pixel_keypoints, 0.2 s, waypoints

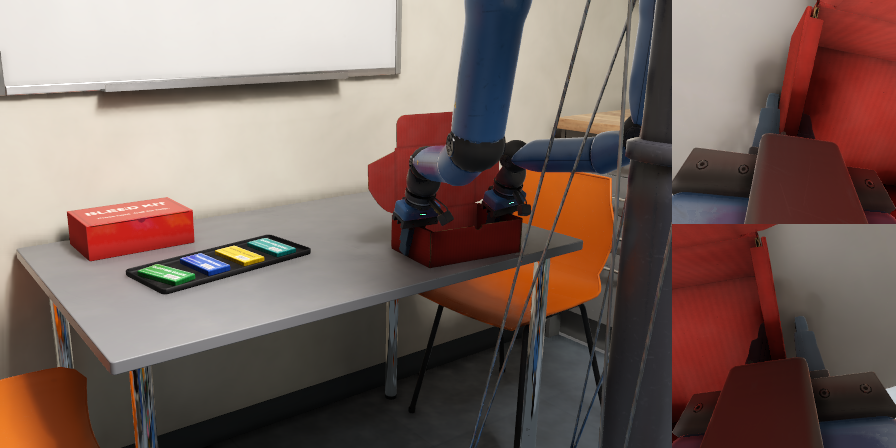R 398 20 1807, -8 79 60, 88 -23 41, 25. L 171 55 1694, -13 84 52, 90 -13 43, 13. Base. Camera 1265, 0 -96 -27

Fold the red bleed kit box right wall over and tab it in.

R669462503653523505664517503 L581474500574538499567540502 B500500500
